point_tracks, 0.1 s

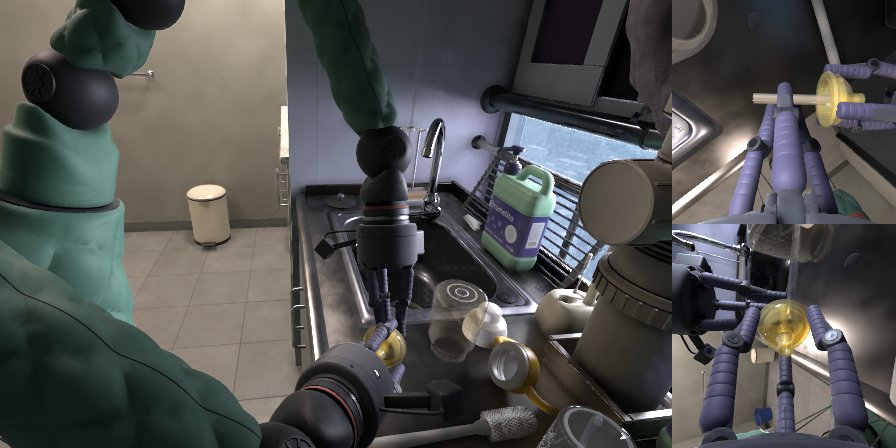R 57 157 437, 41 -4 91, 58 78 -23, 51. L 74 145 487, 3 100 4, 12 4 -99, 18. Camera 428, 3 -90 -44
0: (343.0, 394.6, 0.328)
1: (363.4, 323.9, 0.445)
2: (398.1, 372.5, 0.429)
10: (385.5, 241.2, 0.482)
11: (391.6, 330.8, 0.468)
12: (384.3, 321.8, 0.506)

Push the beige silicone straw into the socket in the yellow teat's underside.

0: (342.3, 398.4, 0.323)
1: (359.4, 320.4, 0.441)
2: (401.3, 378.3, 0.423)
10: (386.3, 241.4, 0.482)
11: (390.5, 328.7, 0.477)
12: (386.6, 323.9, 0.498)
